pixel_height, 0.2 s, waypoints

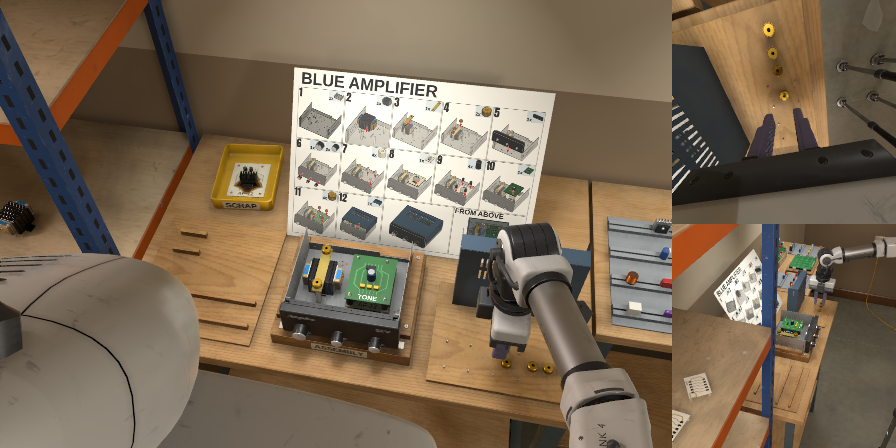R 205 891 498, 0 100 0, -21 0 -98, 26. Base. Camera 961, -3 77 63, 100 4 0

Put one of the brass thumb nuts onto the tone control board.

R509346064500500500500 B500500500
